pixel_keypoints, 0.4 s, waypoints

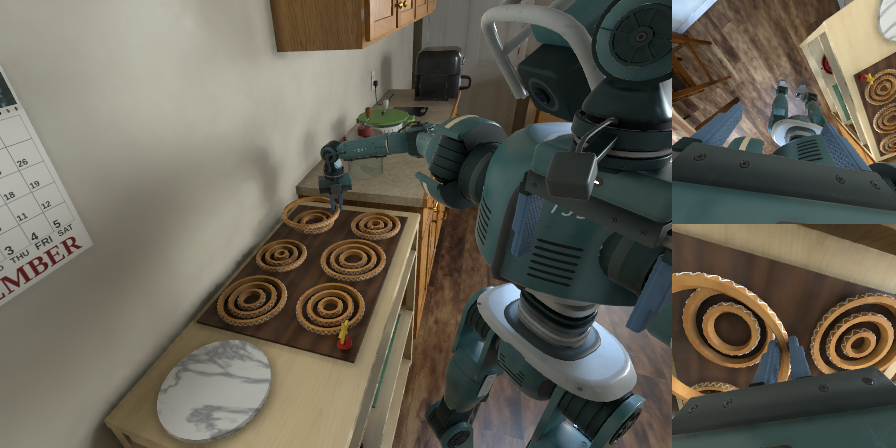R 3 -58 1309, 8 84 53, 99 -13 6, 15. L 228 49 352, 7 85 53, -43 -45 78, 110. Base. Camera 715, -7 -85 -53

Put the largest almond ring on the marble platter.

R480456400480507403488504406 L777399500 B500500500
